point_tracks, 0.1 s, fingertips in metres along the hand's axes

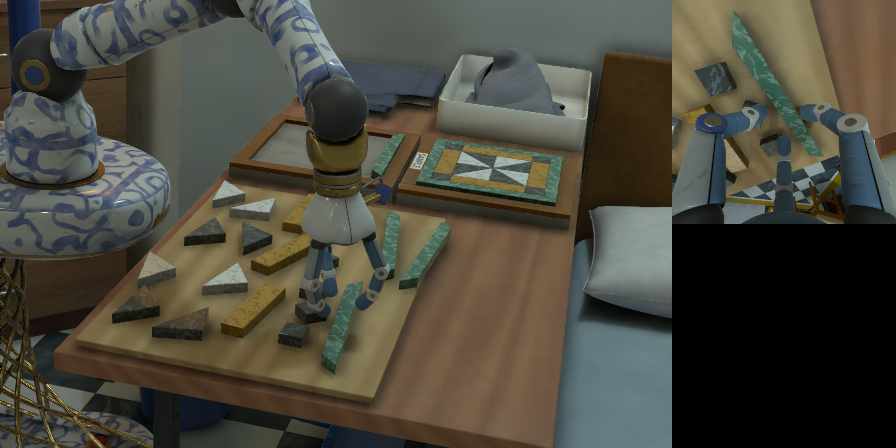R 4 94 1433, 1 92 40, 35 37 -86, 42, tips 0 -30 146, 25 15 146, -25 15 147. Base. Camera 723, 7 -91 -40
0: (336.9, 210.2, 1.385)
1: (329.6, 286.2, 1.460)
2: (346.5, 307.1, 1.406)
3 thumb: (0.000, -0.030, 0.146)
4 index: (0.025, 0.015, 0.146)
5 middle: (-0.025, 0.015, 0.147)
base: (0.000, 0.000, 0.000)

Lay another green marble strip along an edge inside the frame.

0: (336.7, 213.6, 1.387)
1: (329.7, 289.5, 1.462)
2: (346.7, 310.4, 1.408)
5 middle: (-0.025, 0.015, 0.146)
